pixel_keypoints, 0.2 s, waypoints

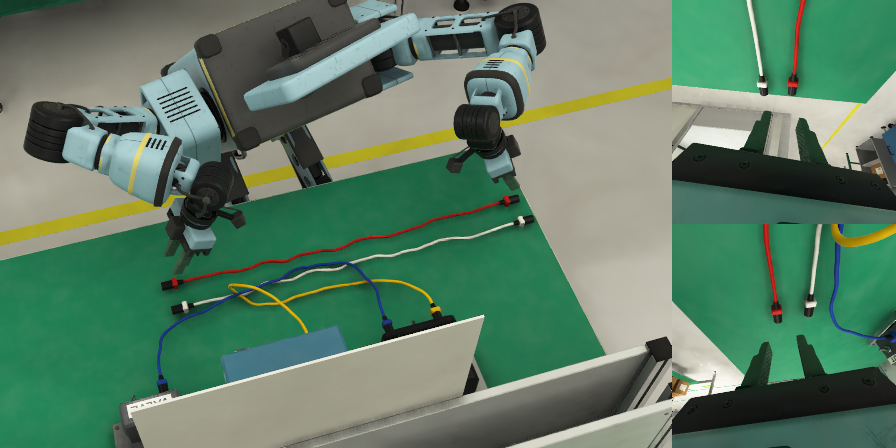R -318 70 1908, -43 68 60, 44 74 -51, 36. L 366 -100 2024, 46 46 76, -12 -82 56, 36. Base. Camera 1712, 1 -57 -82

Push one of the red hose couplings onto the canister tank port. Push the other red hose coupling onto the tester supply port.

R356504510331544512338577512 L658399513671423514680453514 B500500500
